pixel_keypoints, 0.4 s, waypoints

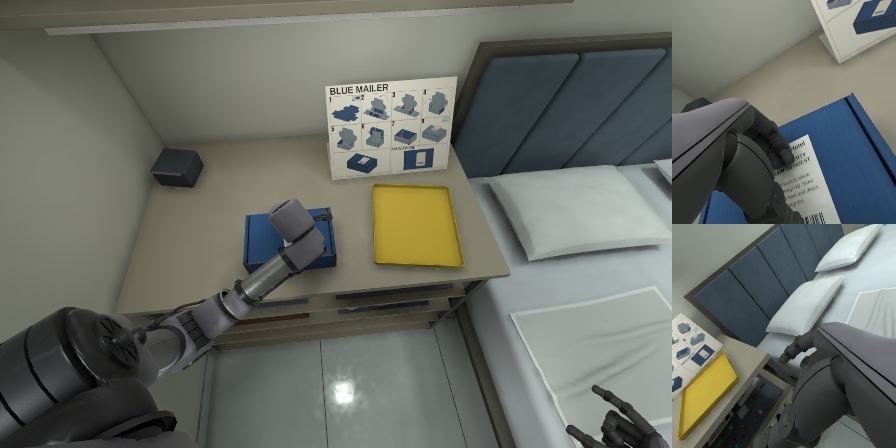R 448 335 518, -58 -37 73, 81 -38 45, 57, tips 15 -3 124, 25 95 126, 5 43 74, -11 40 66, -27 37 60. L -110 12 824, 3 55 84, 36 77 -52, 54, tips 8 11 122, 21 -56 121, 5 -59 121, -11 -40 64, -27 -37 57. Base. Head 49 57. Camera 1589, 0 -54 -84

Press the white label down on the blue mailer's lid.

R846871500t500499500i500499500m500500500r500500500l500500500 L453460511463517506456483512t500501500i500498501m500500500r500500500l500500500 B500500500 E499500
